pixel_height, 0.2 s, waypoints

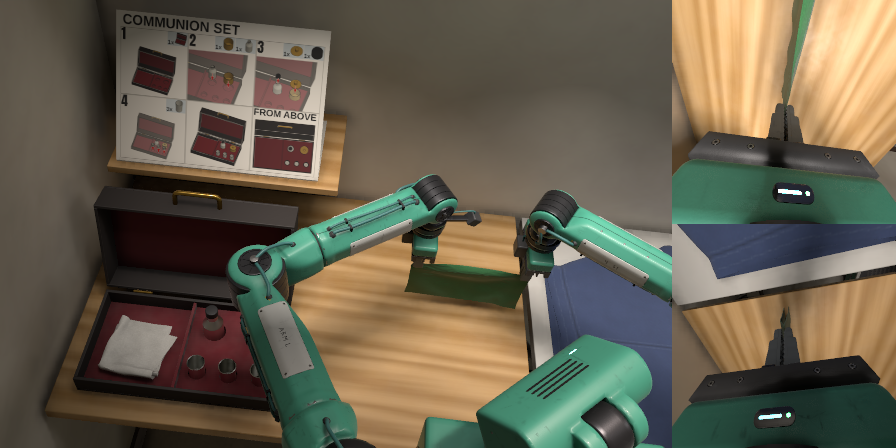R 468 1207 949, 1 100 9, -10 9 -99, 2. L 243 1207 975, 1 100 9, -10 9 -99, 2. Base. Camera 1355, 4 75 66, 100 -6 0

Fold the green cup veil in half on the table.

R523296120509500499498 L415283120509500499499 B500500500
